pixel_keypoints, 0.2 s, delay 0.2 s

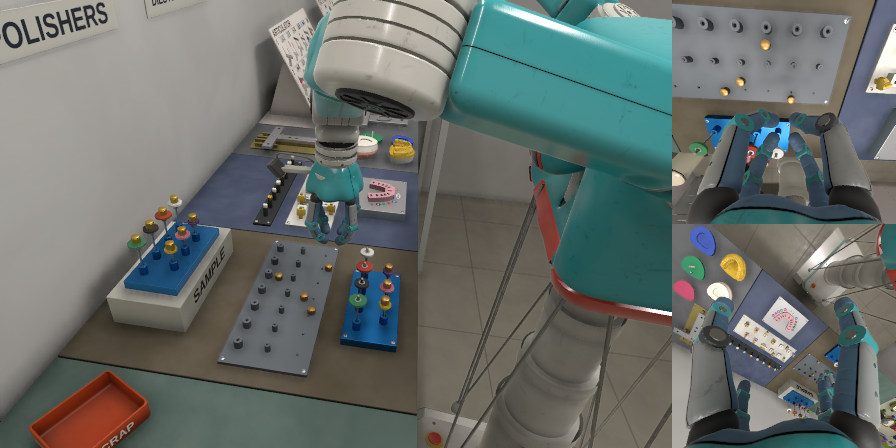R 168 -345 831, -4 84 55, -26 52 -81, 126, tips 0 -73 123, 72 0 123, 0 72 123, -72 0 123. L -5 14 709, -4 84 54, -63 -44 64, 20, tips 0 17 123, 16 0 123, 0 -16 123, -17 0 123. Camera 1341, 4 -84 -55

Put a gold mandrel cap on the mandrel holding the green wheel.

R600124500593211500585233500 L496443550484528547501548545t500500500i500500500m500499500r499500500
